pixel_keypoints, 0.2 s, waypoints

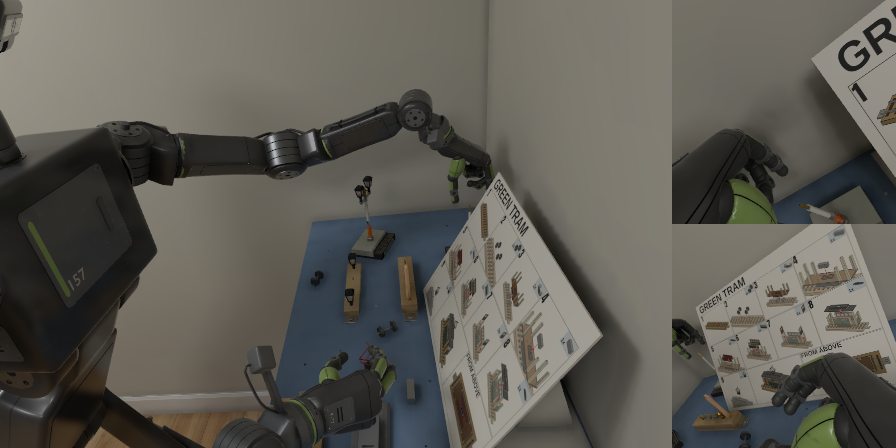R 33 199 669, 14 -17 97, 99 -8 -15, 30, tips 15 24 124, 24 69 125, 6 69 126, -10 40 66, -21 39 59. L 288 -62 963, 15 85 50, -99 13 7, 36, tips 15 -14 127, 16 -83 128, 5 -48 97, -10 -40 66, -22 -39 59. Base. Camera 635, -14 -86 -49

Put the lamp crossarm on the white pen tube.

R512766500504699500540698499t500500500i500500500m500500500r500500500l500500500 L633376500606460502660449498t500526497i506477497m500447528r500500500l500500500 B500500500
